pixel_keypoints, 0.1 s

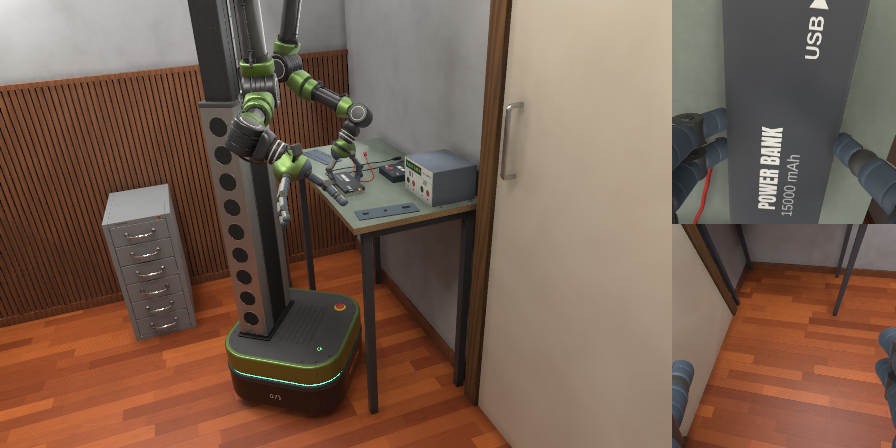R -49 -34 1072, 45 84 -31, -84 28 -46, 126, tips 0 -75 146, 12 74 147, -12 74 147. L 33 -162 1761, 7 90 43, -94 20 -26, 69, tips 0 42 145, 12 -44 146, -12 -44 146. Base. Camera 648, -6 -90 -43

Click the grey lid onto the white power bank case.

R454412500 L506389503499440504517434501t500462489i500533493m500533493 B500500500
